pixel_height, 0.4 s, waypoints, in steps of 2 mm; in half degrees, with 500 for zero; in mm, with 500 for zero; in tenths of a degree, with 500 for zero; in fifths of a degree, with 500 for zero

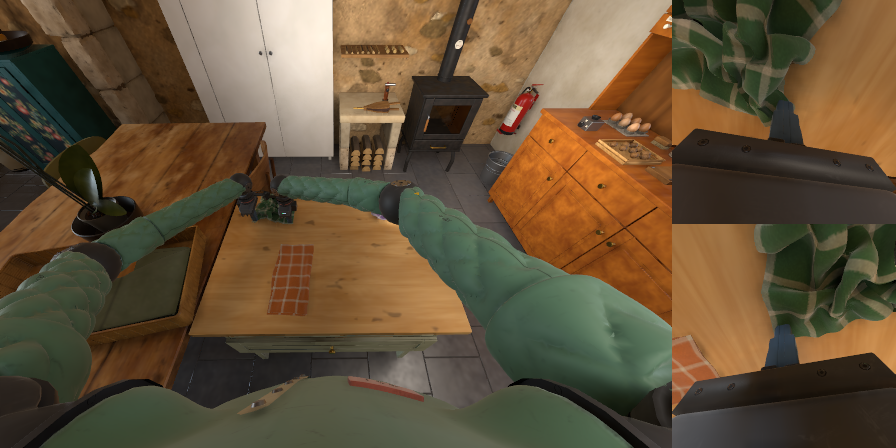R -212 815 695, 0 100 0, 0 0 100, 0. L -376 815 705, 0 100 1, 0 1 -100, 0. Base. Head 0 50. Camera 1609, 0 77 64, 100 0 0

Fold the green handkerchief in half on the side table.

R291223396500497500500 L252221396500500500500 B500500500
